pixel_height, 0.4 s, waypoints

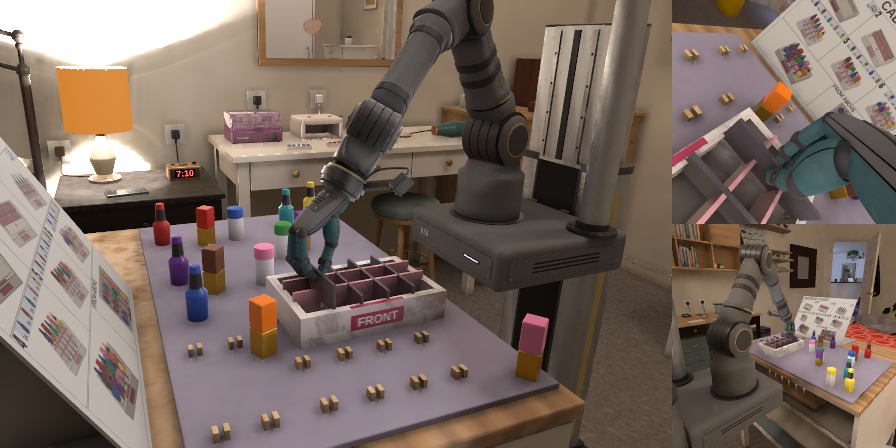R -20 298 678, 5 100 -1, -86 4 -51, 0, tips 13 34 104, 17 47 104, 3 45 104. Base. Camera 377, 1 32 95, 100 -2 0

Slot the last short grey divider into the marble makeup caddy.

R316281066504500502500t500512495i500493497m500496498 B500500500
